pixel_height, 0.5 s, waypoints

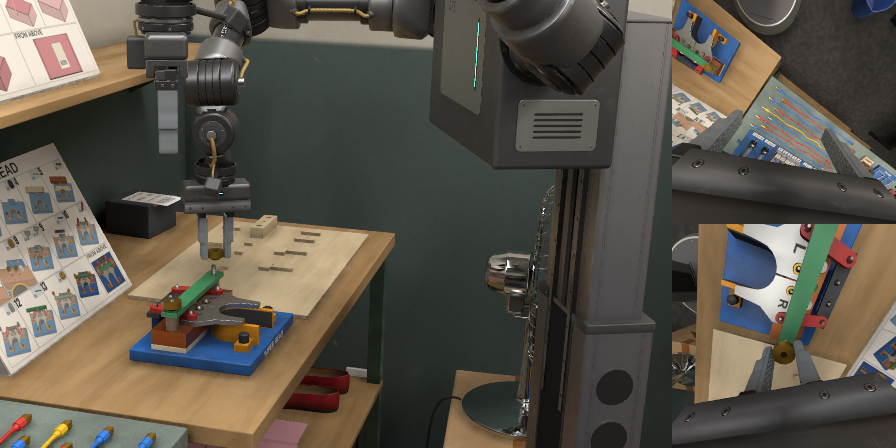R -189 537 1669, -1 100 0, -96 0 -28, 28. L -194 244 1210, 0 100 0, 16 0 -99, 110. Base. Camera 665, 1 28 96, 100 -3 0

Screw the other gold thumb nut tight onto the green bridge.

R214254120500502500472 L167132421 B500500500
